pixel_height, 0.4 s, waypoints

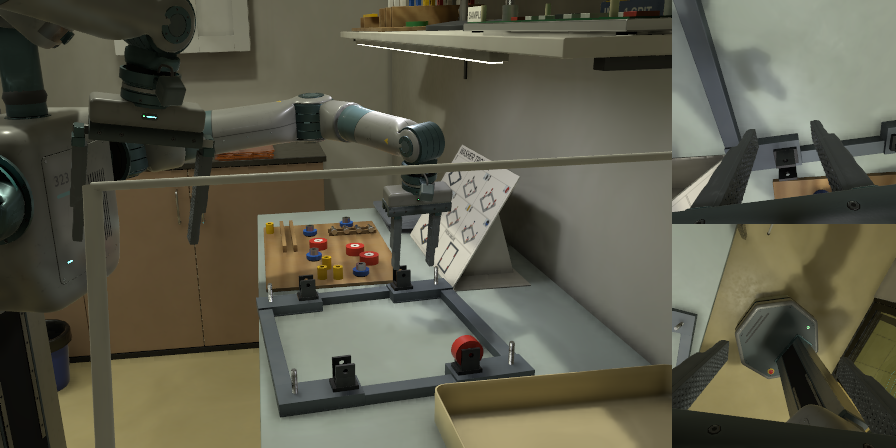R -257 239 778, -20 98 3, -91 -18 -36, 128. L 146 466 1261, -3 98 19, -98 1 -20, 63. Base. Camera 594, -1 29 96, 100 3 0

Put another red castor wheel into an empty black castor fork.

R137230356 L387235130542501509500 B500500500
